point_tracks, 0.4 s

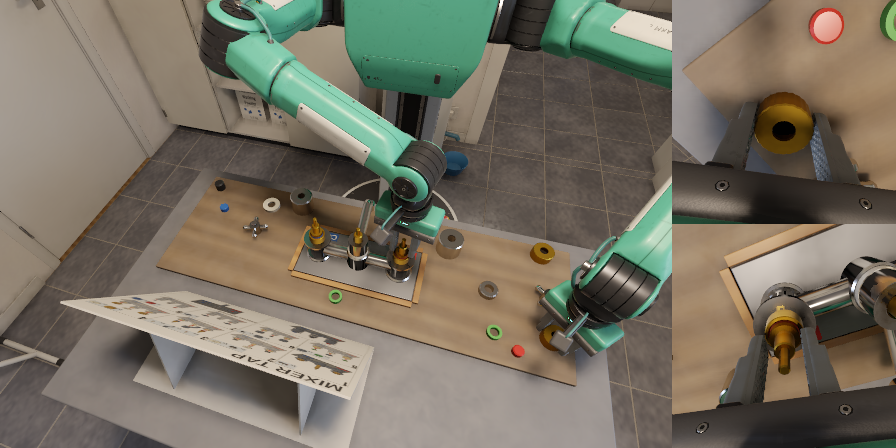R 131 45 730, 5 60 80, -89 -35 31, 28. L 409 212 701, 4 59 80, -47 -70 54, 43. Base. Camera 730, -4 -59 -80
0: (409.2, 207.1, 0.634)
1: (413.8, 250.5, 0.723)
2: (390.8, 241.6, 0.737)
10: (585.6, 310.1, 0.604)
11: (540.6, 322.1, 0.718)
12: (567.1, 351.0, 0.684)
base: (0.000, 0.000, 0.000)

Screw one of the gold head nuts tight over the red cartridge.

0: (410.4, 194.4, 0.609)
1: (415.1, 241.0, 0.698)
2: (391.2, 232.0, 0.713)
10: (576.0, 298.6, 0.595)
11: (534.2, 314.8, 0.705)
12: (557.1, 338.9, 0.677)
